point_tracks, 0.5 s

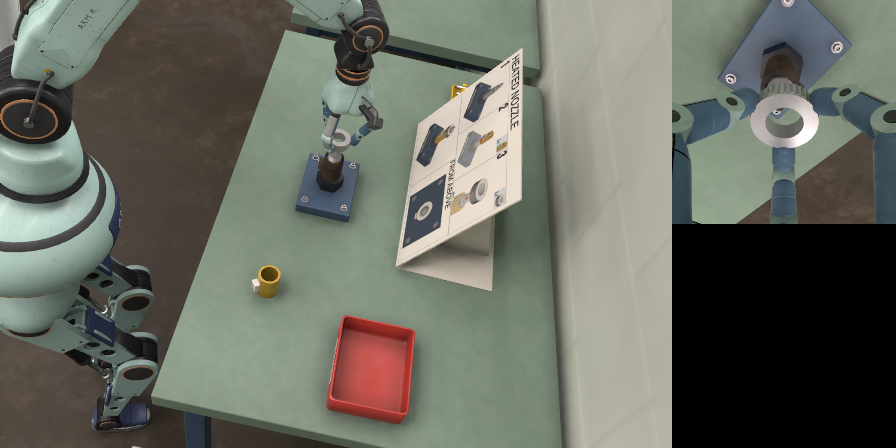R 6 -163 1236, -15 61 77, -99 -9 -12, 40, tips 0 -28 146, 24 14 146, -24 14 146. Base. Camera 1018, 15 -61 -78
0: (348.3, 87.4, 1.143)
1: (353.5, 138.3, 1.240)
2: (322.2, 134.9, 1.233)
3: (0.000, -0.028, 0.146)
4: (0.024, 0.014, 0.146)
5: (-0.024, 0.014, 0.146)
base: (0.000, 0.000, 0.000)

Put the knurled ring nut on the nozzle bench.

0: (332.6, 116.2, 1.105)
1: (332.7, 171.2, 1.191)
2: (313.2, 158.7, 1.203)
3: (0.000, -0.012, 0.140)
4: (0.007, 0.001, 0.138)
5: (-0.008, 0.002, 0.138)
